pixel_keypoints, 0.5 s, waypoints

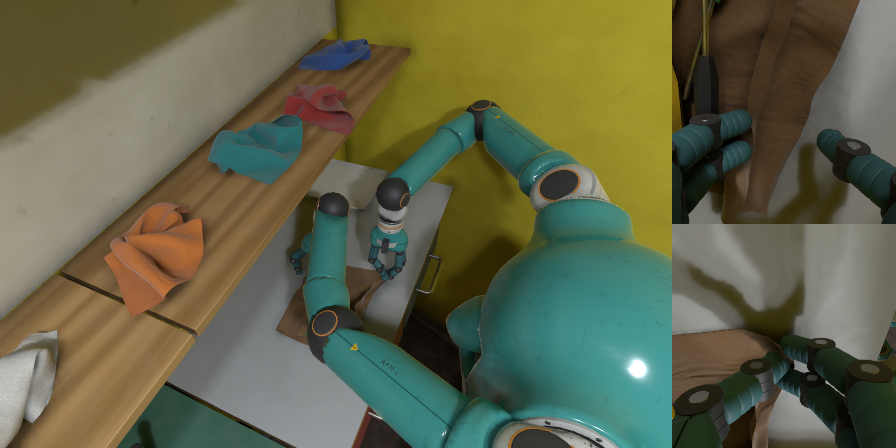R 125 122 1008, 1 80 61, 94 20 -27, 0, tips 0 -5 147, 12 6 148, -12 0 147. L -61 123 1020, -23 66 71, -97 -21 -12, 43, tips 0 31 146, 12 -29 146, -12 -30 146. Base. Camera 1659, -7 -70 -71

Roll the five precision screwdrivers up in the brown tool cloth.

R552515500t500509496i500492496m500495498 L487527498463566500490575499t500501500i500499500m500500500 B500500500
